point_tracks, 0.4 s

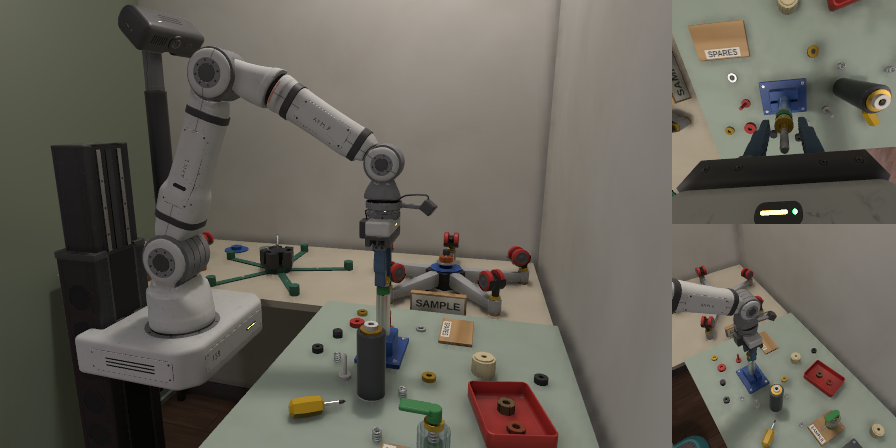R 93 103 909, 1 98 21, -31 21 -93, 40. Camera 465, -1 -98 -22
0: (382.7, 215.7, 0.884)
1: (385.0, 270.4, 0.937)
2: (378.6, 279.8, 0.881)

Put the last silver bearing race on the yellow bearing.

0: (383.7, 188.9, 0.872)
1: (386.0, 245.8, 0.925)
2: (379.7, 253.7, 0.870)
